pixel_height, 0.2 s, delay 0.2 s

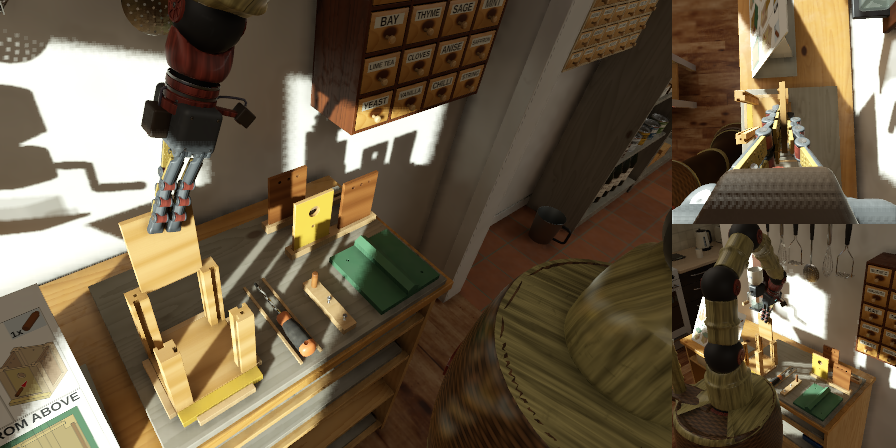R -204 430 460, -27 93 -23, -62 2 78, 7. Base. Camera 739, 7 67 74, 100 -10 0

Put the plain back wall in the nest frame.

R167234274500500500493 B500500500
